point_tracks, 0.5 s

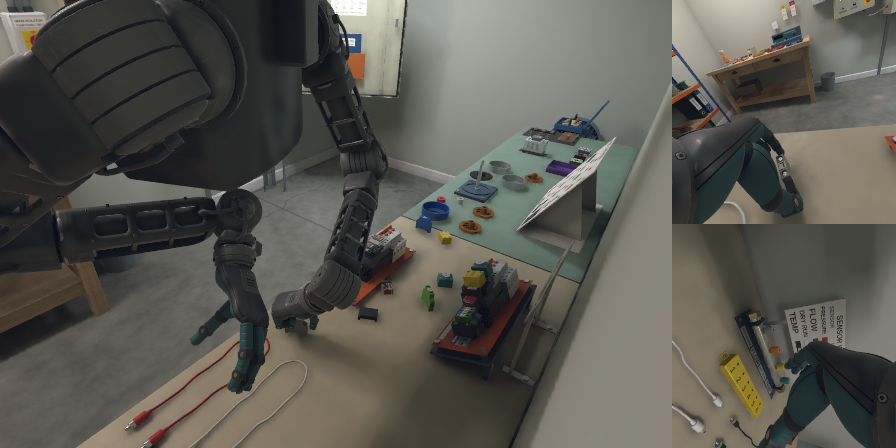R -172 201 578, -49 87 -8, 76 38 -52, 96, tips 15 -12 123, 21 106 124, 4 106 125, -13 107 122. L -92 225 890, 4 70 71, 98 13 -18, 41, tips 15 -8 125, 15 -85 126, 6 -43 75, -10 -40 67. Base. Camera 687, 2 -86 -51
0: (259.9, 287.0, 0.587)
1: (196.9, 337.4, 0.609)
2: (244.5, 381.4, 0.548)
3: (0.015, -0.012, 0.123)
4: (0.021, 0.106, 0.124)
5: (0.004, 0.106, 0.125)
6: (-0.013, 0.107, 0.122)
10: (288.5, 291.2, 0.804)
11: (307.8, 323.7, 0.884)
12: (282.4, 319.1, 0.895)
13: (0.015, -0.008, 0.125)
14: (0.015, -0.085, 0.126)
15: (0.006, -0.043, 0.075)
16: (-0.010, -0.040, 0.067)
base: (0.000, 0.000, 0.000)

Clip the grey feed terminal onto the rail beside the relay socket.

10: (288.5, 291.2, 0.804)
11: (305.7, 323.3, 0.885)
12: (284.5, 319.4, 0.894)
13: (0.015, -0.014, 0.125)
14: (0.015, -0.075, 0.126)
15: (0.006, -0.044, 0.074)
16: (-0.010, -0.040, 0.066)
